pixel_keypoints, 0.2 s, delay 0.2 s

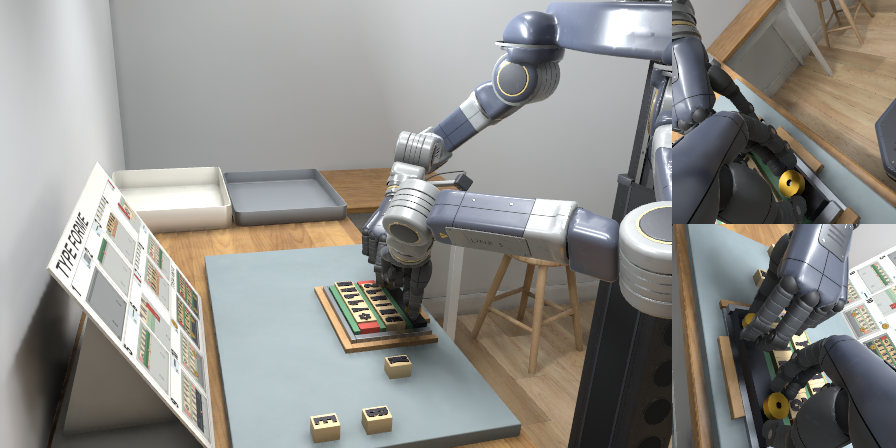R 99 94 1068, -6 96 28, -42 23 -88, 27, tips 15 26 124, 24 67 125, 6 68 125, -10 40 62, -21 39 57. L 124 129 977, -1 91 41, -9 41 -91, 27, tips 16 -25 124, 24 -68 126, 6 -68 125, -10 -40 64, -22 -40 57. Base. Camera 518, 3 -94 -35

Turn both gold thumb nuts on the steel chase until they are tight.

R561480500560572502550585498t500500500i500500500m500501501r500500503l500500501 L580518499576629501575608496t501500500i500500500m500500500r500500503l500500502 B500500500
